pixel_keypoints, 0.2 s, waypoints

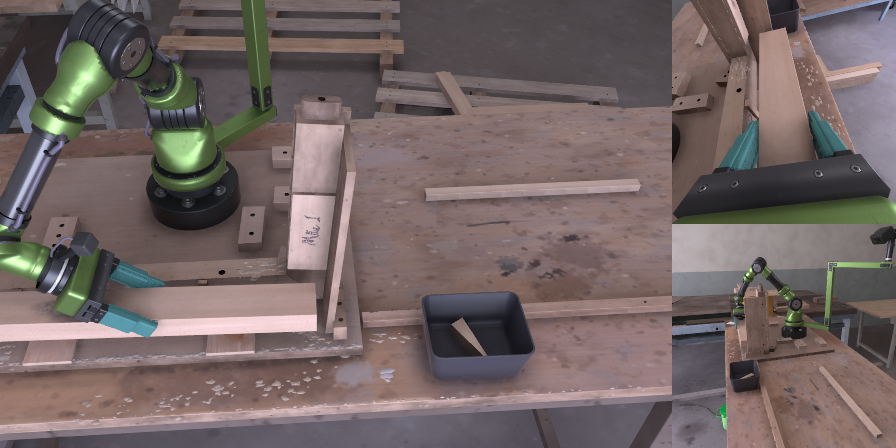R -271 119 969, 79 41 45, 6 69 -73, 66. Camera 834, -1 -73 -68

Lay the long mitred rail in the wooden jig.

R235577504318594500311654508
